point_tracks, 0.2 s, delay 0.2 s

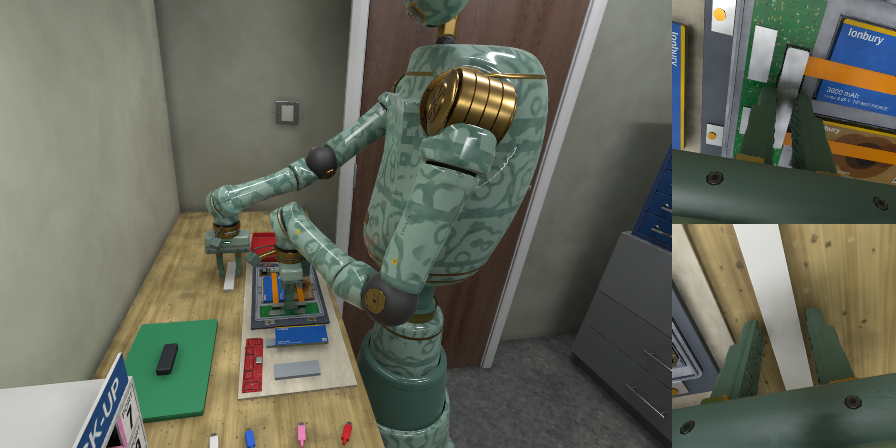R -295 135 977, -6 91 40, -98 2 -20, 34. L -113 187 846, -6 92 40, -20 -40 89, 13. Base. Camera 549, 6 -91 -40
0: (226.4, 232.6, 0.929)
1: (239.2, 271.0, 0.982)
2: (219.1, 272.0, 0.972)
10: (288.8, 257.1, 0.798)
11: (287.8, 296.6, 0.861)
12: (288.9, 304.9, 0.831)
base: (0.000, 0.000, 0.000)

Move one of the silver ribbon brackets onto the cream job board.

0: (226.5, 228.2, 0.924)
1: (239.1, 267.1, 0.978)
2: (218.9, 268.0, 0.967)
10: (288.7, 255.3, 0.796)
11: (287.7, 295.6, 0.856)
12: (288.6, 302.6, 0.831)
